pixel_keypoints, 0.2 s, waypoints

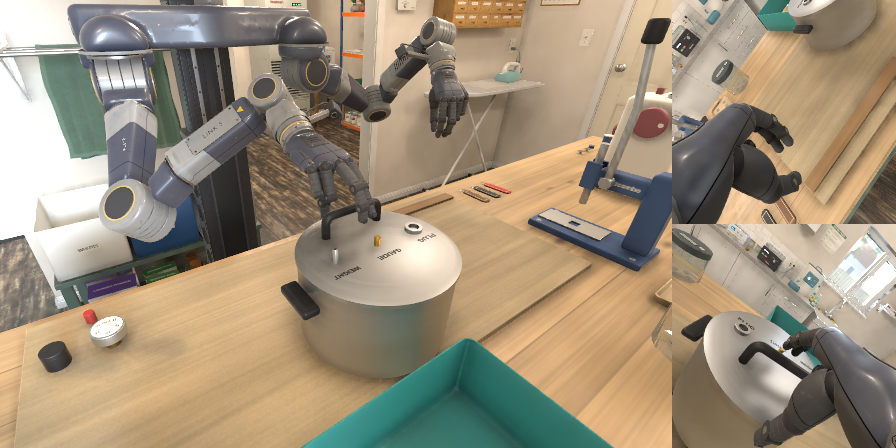R 12 -19 570, 24 95 19, 54 3 -84, 96, tips 15 -12 123, 24 105 124, 6 106 125, -10 39 63, -22 40 57. L 257 -239 899, -1 86 51, -16 -50 85, 31, tips 15 -24 124, 24 -70 126, 6 -70 126, -10 -40 66, -21 -39 60. Base. Camera 450, 0 -86 -50

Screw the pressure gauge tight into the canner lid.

R484350492t500499500i500501500m500500500r500500501l500500501 L608282500595352503605363496t500499500r500500499l499500499 B500500500
